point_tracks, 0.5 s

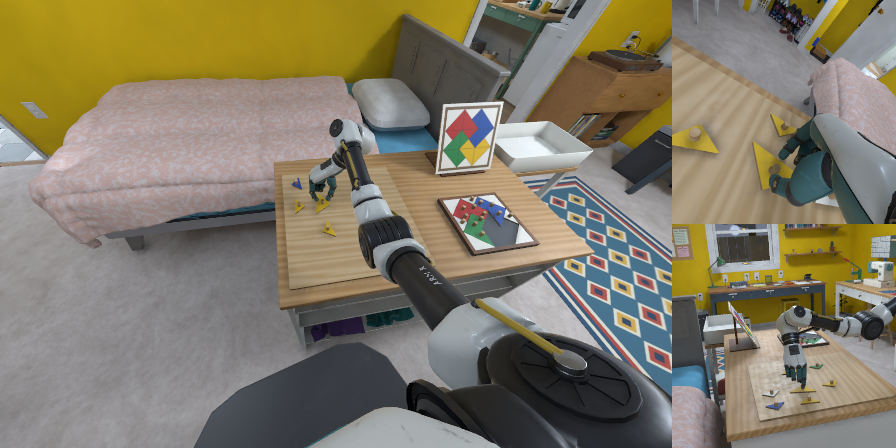R -46 -88 750, -4 67 74, -100 3 -9, 11, tips 15 28 124, 15 65 126, 6 43 75, -10 41 66, -21 39 60. Base. Camera 579, 5 -62 -79
0: (320.9, 165.9, 0.661)
1: (325.7, 196.5, 0.751)
2: (316.5, 196.7, 0.748)
3: (0.015, 0.028, 0.124)
4: (0.015, 0.065, 0.126)
5: (0.006, 0.043, 0.075)
6: (-0.010, 0.041, 0.066)
7: (-0.021, 0.039, 0.060)
base: (0.000, 0.000, 0.000)

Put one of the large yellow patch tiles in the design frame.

0: (321.1, 168.5, 0.668)
1: (324.3, 198.7, 0.758)
2: (318.3, 198.8, 0.756)
3: (0.015, 0.037, 0.124)
4: (0.016, 0.055, 0.126)
7: (-0.021, 0.039, 0.059)
